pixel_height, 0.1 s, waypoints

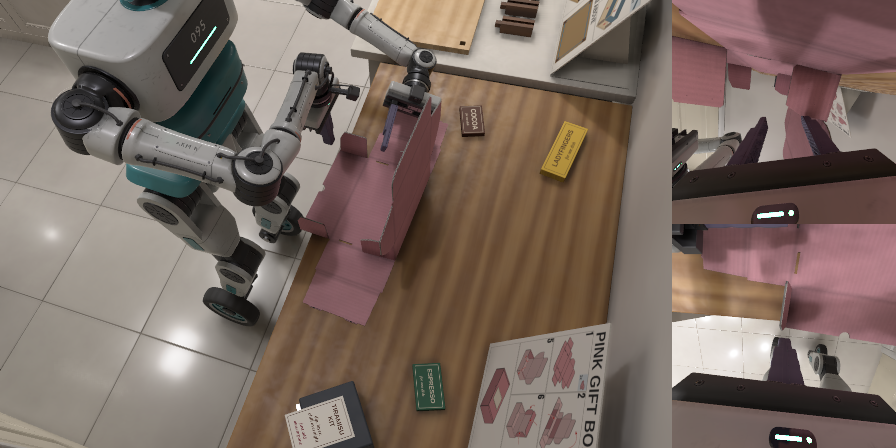R -131 1088 849, 3 100 7, -39 7 -92, 0. L 40 1036 762, -26 4 -96, 92 32 -24, 62. Base. Camera 1133, -9 87 48, 99 10 0

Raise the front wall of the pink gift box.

R329138044500500500501 L399153083504500504502 B500500500
